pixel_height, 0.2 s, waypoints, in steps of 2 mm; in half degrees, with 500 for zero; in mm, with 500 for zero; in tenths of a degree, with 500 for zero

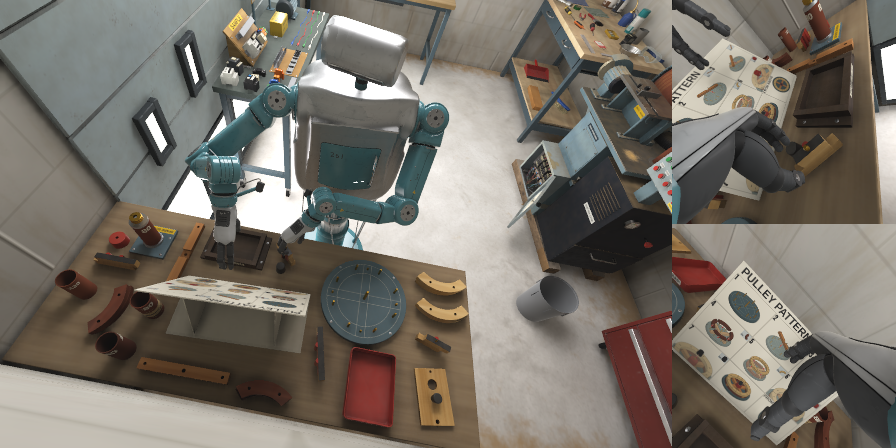R -199 763 404, 0 100 0, -4 0 -100, 96, tips 15 -12 123, 21 106 124, 4 106 125. L -45 920 504, 0 100 0, 80 0 60, 44, tips 15 -18 125, 21 -76 125, 4 -76 125. Base. Camera 1877, 10 83 55, 99 -11 0

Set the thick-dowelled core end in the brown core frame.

R232246557 L285243477500499500501t500500500i500499500m500500500
